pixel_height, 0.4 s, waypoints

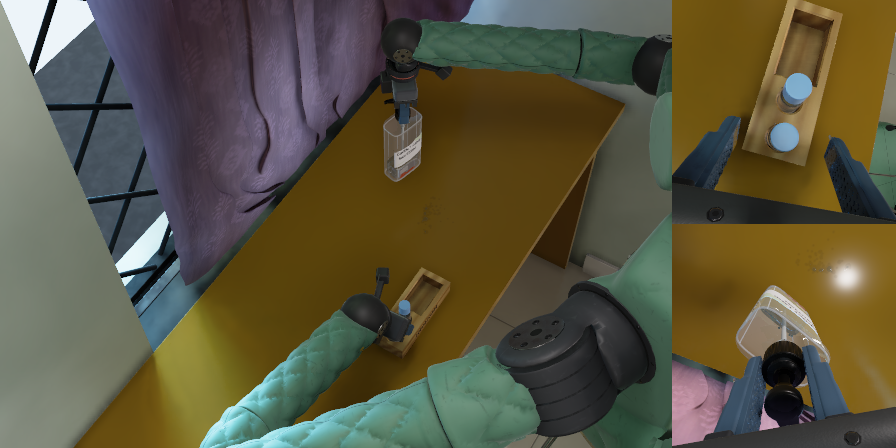R 60 1595 1397, 0 100 0, 8 0 -100, 31. L 21 1755 981, 25 86 44, 87 0 -49, 71. Base. Camera 1860, -4 82 57, 100 5 0

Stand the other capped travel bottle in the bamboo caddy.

R408146265499492500490 L367326163511500494509 B500500500
